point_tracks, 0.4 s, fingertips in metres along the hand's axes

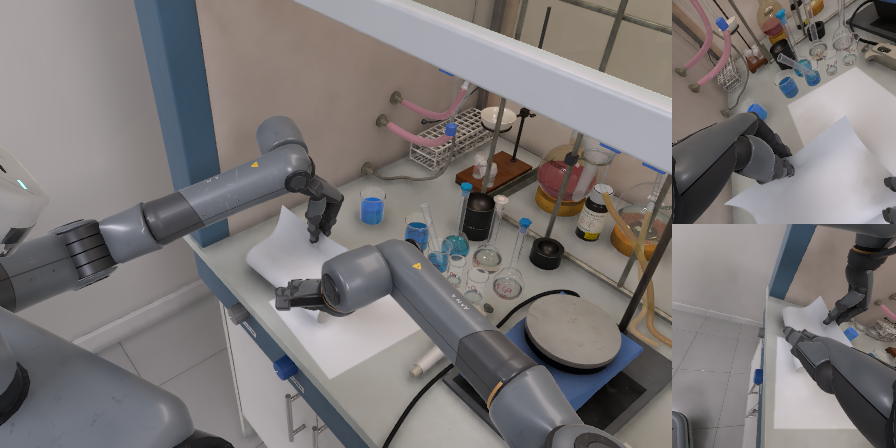R -45 179 922, -16 84 51, -20 -54 82, 28, tips 58 103 74, 33 142 96, 6 153 101, -22 144 97. L -34 20 1086, -15 87 46, -70 24 -67, 0, tips 16 -39 125, 24 -53 126, 6 -50 126, -13 -48 120. Camera 799, 1 -77 -63
0: (317.8, 274.6, 0.860)
1: (309.6, 345.0, 0.902)
2: (304.8, 324.3, 0.941)
3 thumb: (0.058, 0.103, 0.074)
4 index: (0.033, 0.142, 0.096)
5 middle: (0.006, 0.153, 0.101)
6 ring: (-0.022, 0.144, 0.097)
10: (326.4, 175.6, 1.031)
11: (313.3, 234.8, 1.080)
12: (320.9, 232.1, 1.093)
13 thumb: (0.016, -0.039, 0.125)
14 index: (0.024, -0.053, 0.126)
15 middle: (0.006, -0.050, 0.126)
16 ring: (-0.013, -0.048, 0.120)

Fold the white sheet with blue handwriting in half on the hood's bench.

0: (301.6, 271.9, 0.901)
1: (295.1, 339.3, 0.943)
2: (290.4, 320.0, 0.982)
3 thumb: (0.057, 0.104, 0.074)
4 index: (0.034, 0.142, 0.096)
10: (325.7, 178.4, 1.033)
11: (312.7, 237.3, 1.082)
12: (320.4, 234.6, 1.095)
13 thumb: (0.017, -0.045, 0.124)
14 index: (0.024, -0.050, 0.124)
15 middle: (0.006, -0.046, 0.124)
16 ring: (-0.012, -0.048, 0.121)
